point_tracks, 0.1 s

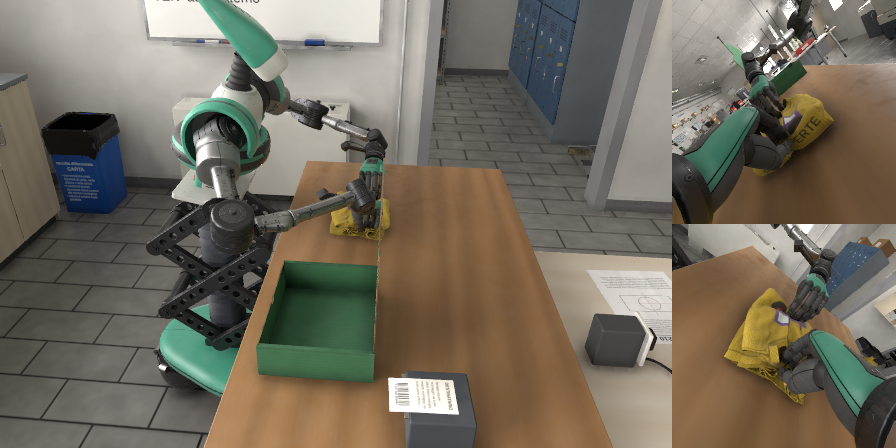R 71 13 1557, 2 78 63, 21 -62 76, 0, tips 13 48 120, 22 58 126, 3 59 126, -12 56 121, -28 56 109. L 88 -77 1707, -8 100 4, 16 -2 99, 0, tips 19 -49 120, 21 -63 127, 4 -55 125, -12 -52 122, -28 -53 110. Base. Camera 1597, 1 -87 -49
0: (360.6, 193.2, 1.482)
1: (359.5, 229.8, 1.550)
2: (360.7, 225.4, 1.565)
3: (0.013, 0.048, 0.120)
4: (0.022, 0.058, 0.126)
5: (0.003, 0.059, 0.126)
6: (-0.012, 0.056, 0.121)
7: (-0.028, 0.056, 0.109)
10: (366.7, 159.4, 1.703)
11: (363.9, 198.2, 1.717)
12: (363.2, 198.0, 1.697)
13: (0.019, -0.049, 0.120)
14: (0.021, -0.063, 0.127)
15: (0.004, -0.055, 0.125)
16: (-0.012, -0.052, 0.122)
17: (-0.028, -0.053, 0.110)
base: (0.000, 0.000, 0.000)

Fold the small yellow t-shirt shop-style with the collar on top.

0: (360.7, 193.2, 1.480)
1: (358.9, 231.8, 1.541)
2: (361.0, 224.3, 1.567)
3: (0.016, 0.027, 0.125)
4: (0.020, 0.062, 0.126)
5: (0.005, 0.061, 0.125)
6: (-0.012, 0.061, 0.121)
7: (-0.028, 0.063, 0.109)
10: (366.7, 159.5, 1.703)
11: (363.9, 198.3, 1.717)
12: (363.3, 198.2, 1.697)
13: (0.021, -0.076, 0.102)
14: (0.019, -0.034, 0.114)
15: (0.005, -0.045, 0.119)
16: (-0.012, -0.051, 0.121)
17: (-0.027, -0.053, 0.110)
